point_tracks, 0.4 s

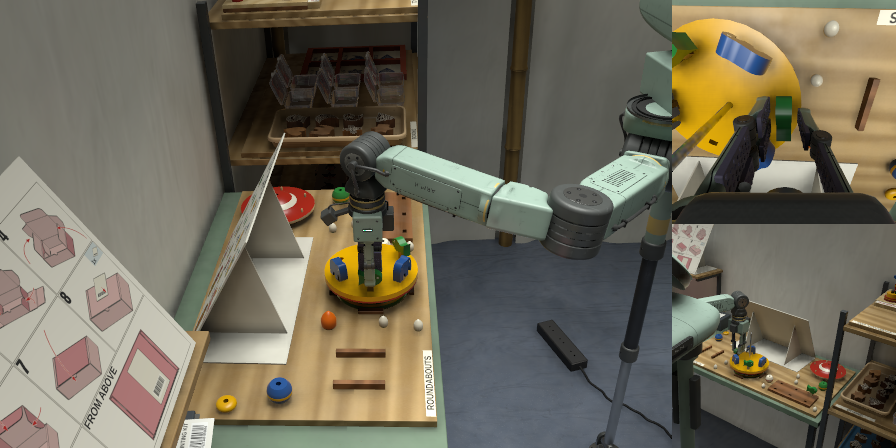R 65 89 1384, 6 84 54, -5 54 -84, 29. Base. Camera 916, -6 -85 -53
0: (367.0, 216.7, 1.319)
1: (369.1, 262.3, 1.404)
2: (368.8, 277.8, 1.363)
base: (0.000, 0.000, 0.000)

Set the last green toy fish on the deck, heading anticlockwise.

0: (386.0, 193.1, 1.272)
1: (389.3, 241.8, 1.357)
2: (385.2, 257.1, 1.316)
